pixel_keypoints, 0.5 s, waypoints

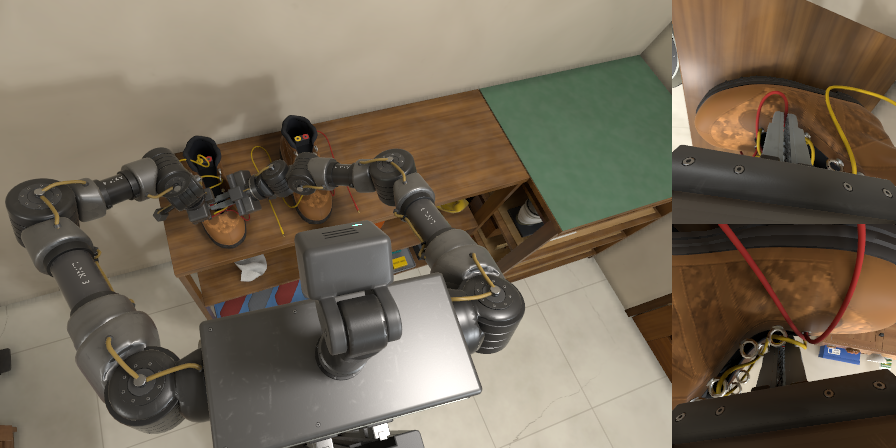R -328 -54 1205, -89 29 34, 31 95 0, 5. L -358 -46 1200, -7 15 99, -33 -94 12, 4. Base. Camera 1196, 10 -42 -90

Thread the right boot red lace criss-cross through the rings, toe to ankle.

R416448500378460500382477500 L357460499366463500370483499 B500500500
